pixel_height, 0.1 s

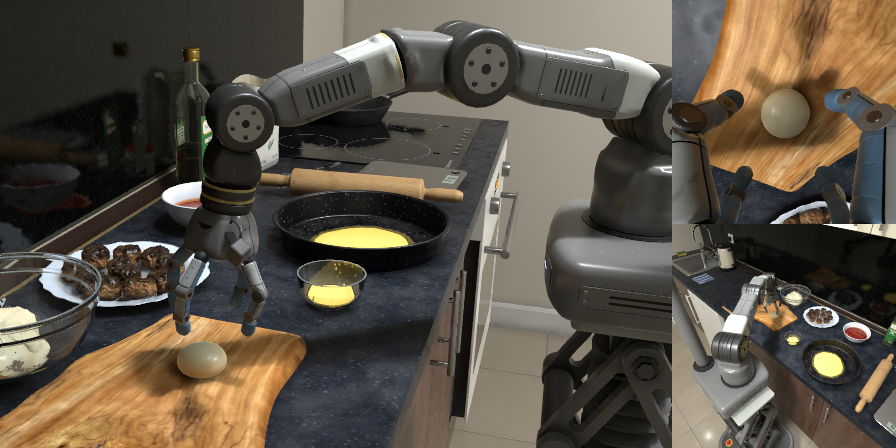R -133 418 862, -15 99 -4, -88 -11 47, 86, tips 0 -50 123, 50 0 123, 0 50 123, -50 0 123. Camera 510, 1 34 94, 100 -2 0

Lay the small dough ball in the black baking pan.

R209312090500500500504t500499500i501500500m500502500r500500500
